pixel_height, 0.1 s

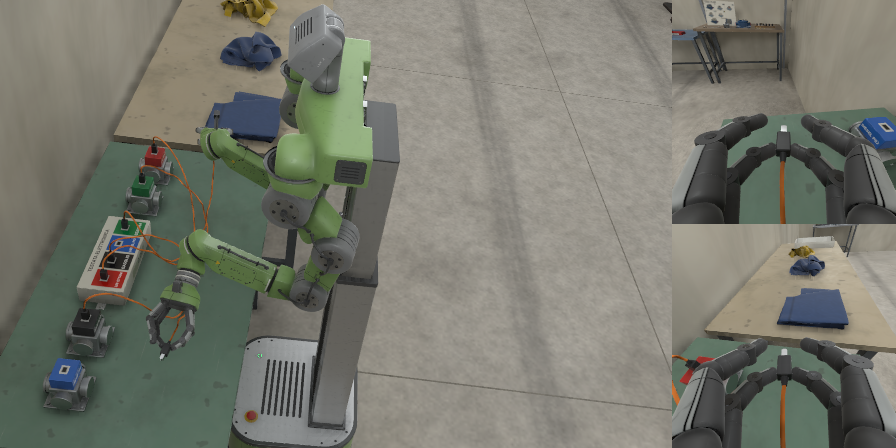R -246 1289 1768, -15 49 86, 99 4 15, 36, tips 18 -26 147, 18 26 146, -18 14 144, -18 -14 144. L -251 1322 955, -18 42 -89, -98 -1 19, 36, tips 18 26 146, 18 -26 147, -18 -15 144, -18 14 144. Base. Camera 1502, 8 68 73, 99 -12 0

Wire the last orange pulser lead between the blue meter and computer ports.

R203134231482490504501t500500500i500500500m500481491r500519491 L154342186517502500501t500500500i500500500m500519491r500481491 B500500500
